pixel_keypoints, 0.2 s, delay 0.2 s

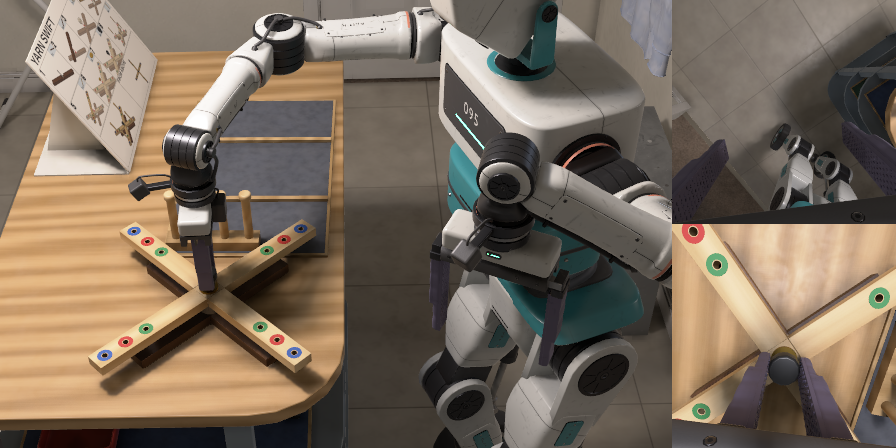R -213 83 1763, 3 76 65, -4 -65 76, 32. L 193 137 1323, 3 76 65, -89 -28 36, 128. Base. Camera 1287, -3 -76 -65

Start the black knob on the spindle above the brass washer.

R363491500367578509376569492 B500500500
